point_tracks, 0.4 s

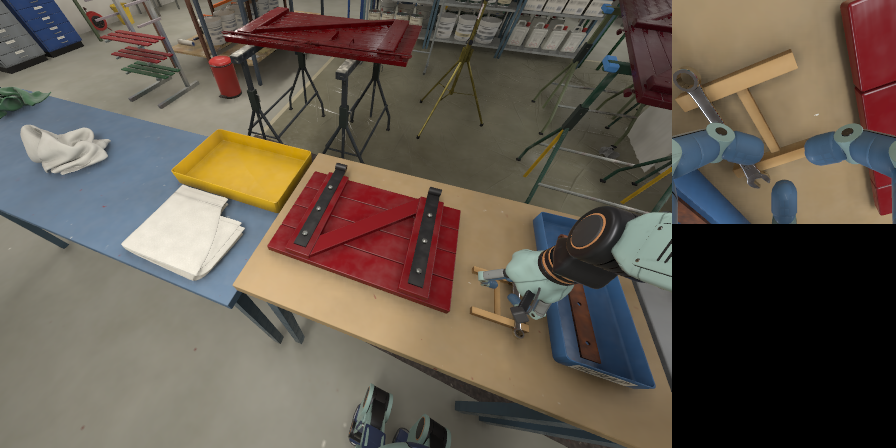R 359 136 514, 5 45 89, -32 -84 44, 31, tips 0 -23 133, 21 12 132, -20 12 133. Base. Camera 582, 0 -58 -81
0: (542.7, 271.4, 0.407)
1: (509.9, 298.0, 0.503)
2: (495.1, 275.2, 0.526)
3: (0.000, -0.023, 0.133)
4: (0.021, 0.012, 0.132)
5: (-0.020, 0.012, 0.133)
base: (0.000, 0.000, 0.000)

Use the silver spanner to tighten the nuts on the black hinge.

0: (568.5, 274.1, 0.417)
1: (536.9, 301.4, 0.509)
2: (511.0, 290.0, 0.523)
3: (0.000, -0.023, 0.132)
4: (0.020, 0.012, 0.133)
